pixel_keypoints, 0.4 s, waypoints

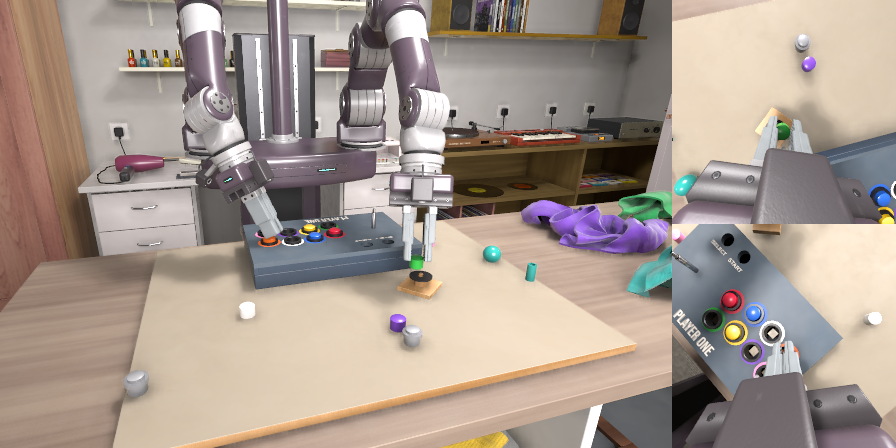R -113 8 754, 44 88 18, -28 32 -91, 4. L 128 46 672, -5 100 -2, -99 -5 12, 20. Base. Camera 353, 0 -94 -34

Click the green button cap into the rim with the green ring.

R404402470438495473428504468 L559406552545511556557514555 B500500500
